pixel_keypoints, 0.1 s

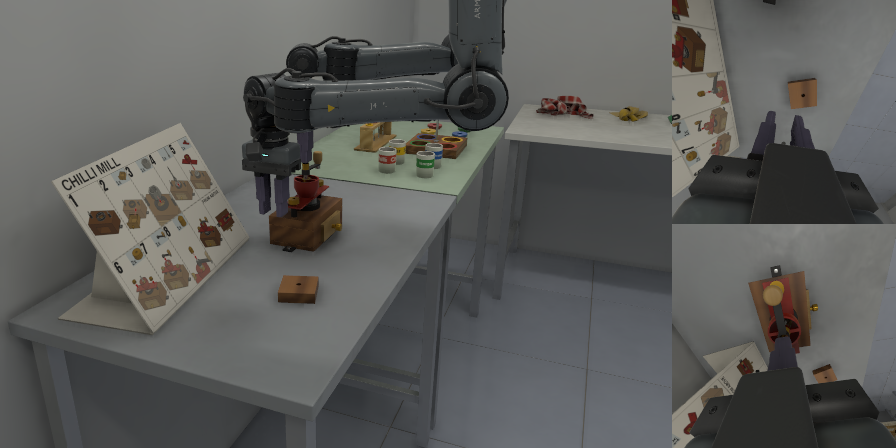R -68 -152 1383, 0 92 38, 92 14 -35, 0. L -116 -31 1140, 0 92 39, 92 15 -36, 25. Base. Camera 581, 0 -92 -38

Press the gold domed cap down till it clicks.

R469326504466404504474406504 L434380499448476499426471500 B500500500
